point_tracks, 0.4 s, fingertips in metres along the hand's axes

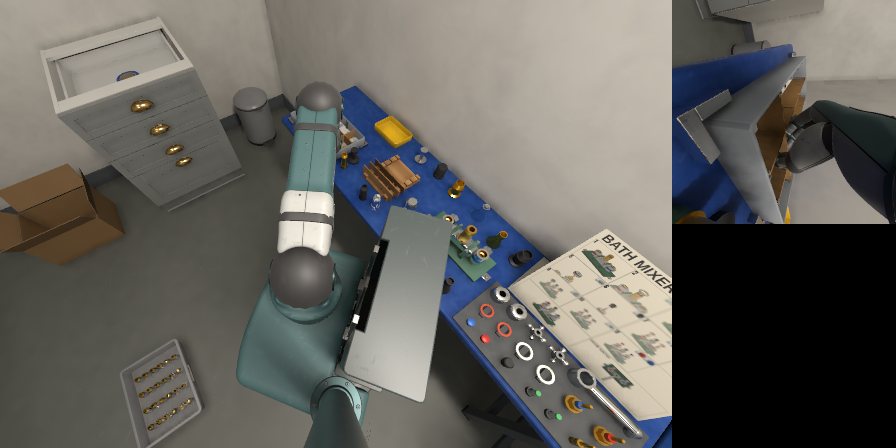R 12 -359 1121, 52 -5 85, -59 -74 32, 16, tips 15 34 125, 21 65 125, 4 65 125. Base. Head -71 62. Camera 856, 0 -47 -88
0: (322.0, 131.6, 1.018)
1: (340.4, 141.4, 1.115)
2: (335.4, 135.9, 1.126)
3 thumb: (0.015, 0.034, 0.125)
4 index: (0.021, 0.065, 0.125)
5 middle: (0.004, 0.065, 0.125)
base: (0.000, 0.000, 0.000)
head: (-1.239, 1.083)

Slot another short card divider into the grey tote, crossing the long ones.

0: (322.5, 127.3, 0.996)
1: (341.2, 137.5, 1.093)
2: (336.1, 132.1, 1.104)
3 thumb: (0.015, 0.033, 0.125)
5 middle: (0.004, 0.064, 0.125)
head: (-1.237, 1.083)
